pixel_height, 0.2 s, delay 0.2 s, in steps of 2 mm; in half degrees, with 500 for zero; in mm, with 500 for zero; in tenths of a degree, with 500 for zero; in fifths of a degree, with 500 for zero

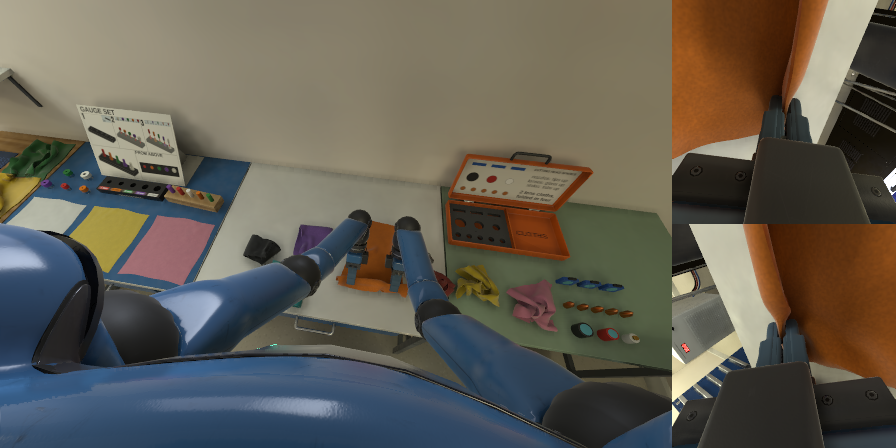R 201 859 278, -11 80 -59, 14 60 79, 6. L 53 860 304, -10 80 -60, -14 -61 -78, 6. Base. Head 10 58. Camera 1688, 0 85 53, 100 0 0

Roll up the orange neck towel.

R393283415504500499519 L350276414504500499535 B500500500 E501500
